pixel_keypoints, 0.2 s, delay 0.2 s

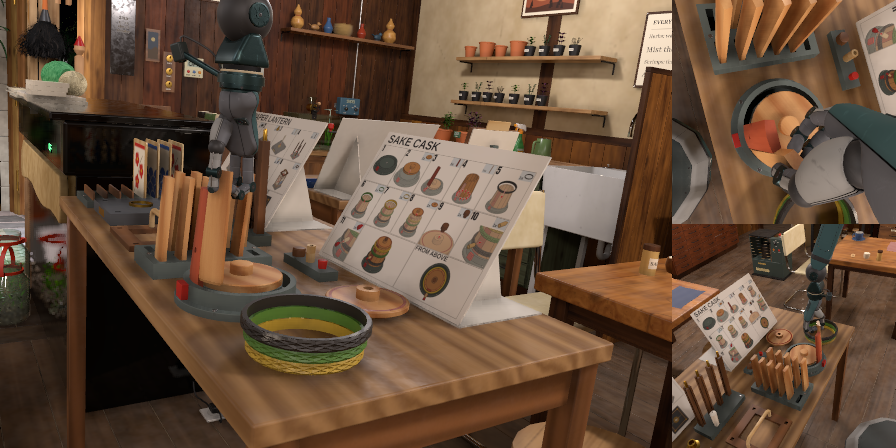R -174 -55 851, -33 86 -38, 28 47 83, 6, tips 19 56 117, 23 76 100, 4 78 105. Base. Camera 323, 9 -98 -20

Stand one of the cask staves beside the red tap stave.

R407364502371461506377471500t501506497i500499500m500499500
